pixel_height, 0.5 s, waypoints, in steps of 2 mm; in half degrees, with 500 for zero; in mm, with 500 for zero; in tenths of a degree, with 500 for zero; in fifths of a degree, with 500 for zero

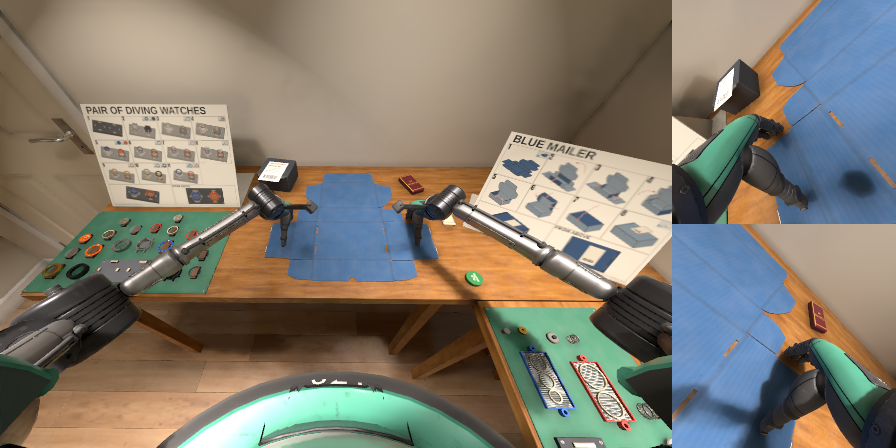R 249 552 465, 6 100 -7, 2 7 100, 96, tips 15 -12 123, 21 106 124, 3 107 125, -13 107 122, -28 104 102. L -158 551 461, -7 99 -8, 0 -8 -100, 96, tips 15 12 123, 21 -106 124, 4 -108 125, -13 -107 122, -28 -104 102. Base. Head 0 48. Camera 1449, 0 75 66, 100 0 0

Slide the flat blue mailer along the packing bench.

R413239447498500500500t500500500i500500500m501499500r500500500l500500500 L285240448498500500500t500500500m501503500 B500500500
